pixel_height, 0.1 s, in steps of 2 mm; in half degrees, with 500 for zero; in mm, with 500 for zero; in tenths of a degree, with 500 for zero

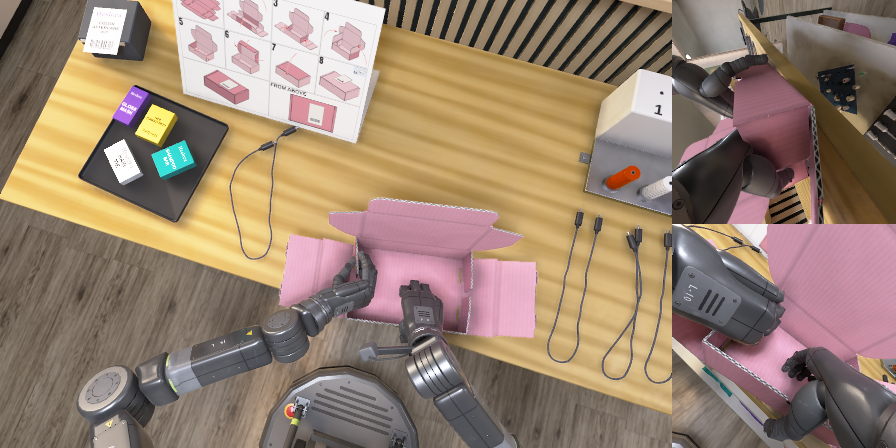R 128 942 31, -5 100 -8, 9 8 99, 71, tips 15 4 124, 21 90 125, 4 89 125, -13 91 122, -28 92 108. L 32 925 134, 14 48 87, -98 -3 18, 0, tips 15 -39 123, 19 -52 126, 4 -51 125, -13 -50 122, -28 -49 109. Base. Camera 1823, -1 97 23, 100 1 0

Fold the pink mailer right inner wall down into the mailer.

R404315436498500500503t500500500i500500500m500505501r500501500l500500500 L352264446500488500500t506486495i501513495m500503498r501502499l500500500 B500500500
